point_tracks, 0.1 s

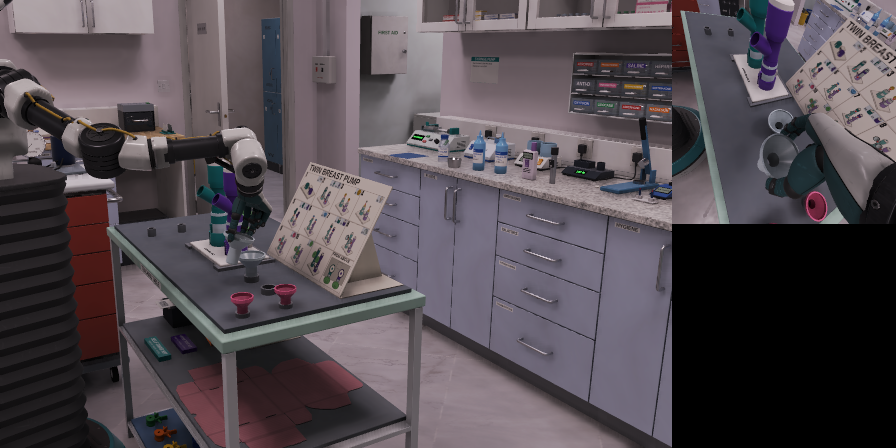R -235 26 1627, -31 93 19, 29 -10 95, 69, tips 15 7 124, 24 91 126, 6 91 125, -10 43 56, -22 41 51. Base. Camera 613, 0 -97 -26
0: (251.8, 186.8, 1.604)
1: (229.8, 235.8, 1.585)
2: (245.3, 231.5, 1.669)
3: (0.015, 0.007, 0.124)
4: (0.024, 0.091, 0.126)
5: (0.006, 0.091, 0.125)
6: (-0.010, 0.043, 0.056)
7: (-0.022, 0.041, 0.051)
base: (0.000, 0.000, 0.000)

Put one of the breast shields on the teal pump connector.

0: (249.8, 186.4, 1.600)
1: (229.3, 235.2, 1.588)
2: (242.3, 231.5, 1.658)
3: (0.016, 0.026, 0.123)
4: (0.023, 0.082, 0.126)
5: (0.006, 0.080, 0.124)
7: (-0.021, 0.041, 0.051)
base: (-0.049, -0.003, 0.066)
